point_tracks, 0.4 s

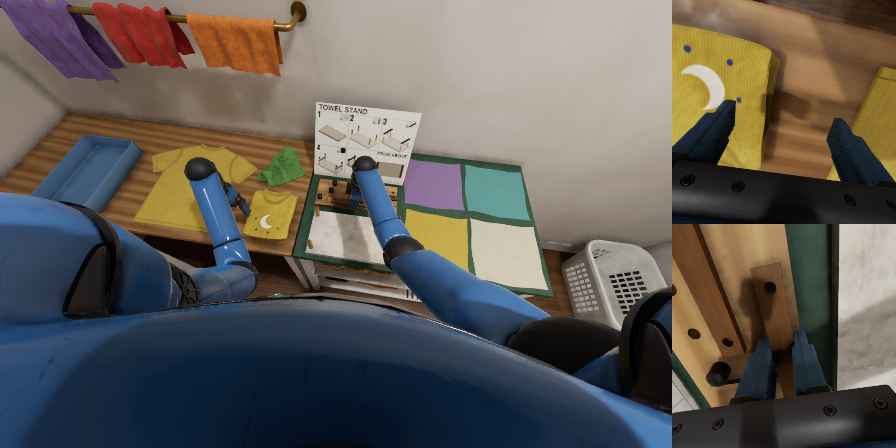R 78 -87 924, -6 43 90, -13 89 -43, 21. L -374 -49 822, 0 44 90, -99 -12 6, 94. Base. Head 8 64. Camera 824, 0 -44 -90
0: (358.5, 185.1, 0.816)
1: (354.4, 197.7, 0.933)
2: (353.4, 206.2, 0.915)
10: (217.7, 191.1, 0.714)
11: (218.2, 207.7, 0.826)
12: (248.1, 211.5, 0.819)
base: (0.000, 0.000, 0.000)
head: (0.139, 1.118)

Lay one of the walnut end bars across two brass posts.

0: (358.6, 184.4, 0.813)
1: (354.2, 199.3, 0.926)
2: (353.7, 203.5, 0.917)
10: (217.7, 191.1, 0.715)
11: (218.2, 207.7, 0.826)
12: (248.1, 211.4, 0.819)
